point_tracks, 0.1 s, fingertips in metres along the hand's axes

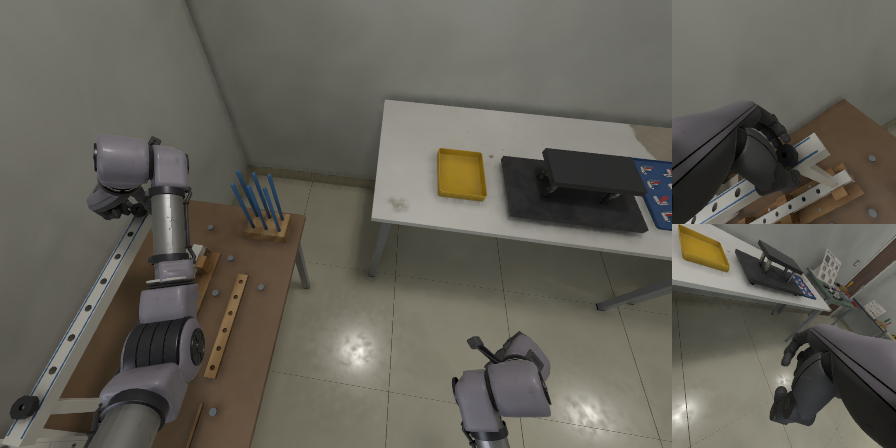R 366 294 660, 0 50 87, 86 -45 26, 17, tips 15 24 109, 23 69 110, 5 44 74, -11 40 66, -27 37 60. L -447 -35 669, 2 49 87, 99 12 -9, 41, tips 15 -18 124, 23 -75 126, 5 -75 126, -11 -40 66, -27 -38 60. Base. Head -6 60. Camera 923, 0 -50 -87
0: (529.7, 347.6, 0.556)
1: (493.1, 359.5, 0.655)
2: (504.9, 350.2, 0.664)
3 thumb: (0.015, 0.024, 0.109)
4 index: (0.023, 0.069, 0.110)
5 middle: (0.005, 0.044, 0.074)
6 ring: (-0.011, 0.040, 0.066)
7 little: (-0.027, 0.037, 0.060)
10: (99.7, 173.9, 0.565)
11: (150.1, 209.2, 0.667)
12: (125.0, 206.0, 0.672)
13 thumb: (0.015, -0.018, 0.124)
14 index: (0.023, -0.075, 0.126)
15 middle: (0.005, -0.075, 0.126)
16 ring: (-0.011, -0.040, 0.066)
17 little: (-0.027, -0.038, 0.060)
base: (0.000, 0.000, 0.000)
head: (-0.111, 1.046)

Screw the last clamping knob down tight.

0: (529.7, 347.6, 0.556)
1: (493.0, 359.6, 0.655)
2: (504.8, 350.1, 0.664)
4 index: (0.023, 0.068, 0.110)
10: (100.8, 173.4, 0.565)
11: (149.6, 204.4, 0.674)
12: (125.4, 210.1, 0.666)
13 thumb: (0.015, -0.023, 0.124)
14 index: (0.022, -0.069, 0.126)
15 middle: (0.005, -0.069, 0.126)
16 ring: (-0.012, -0.040, 0.066)
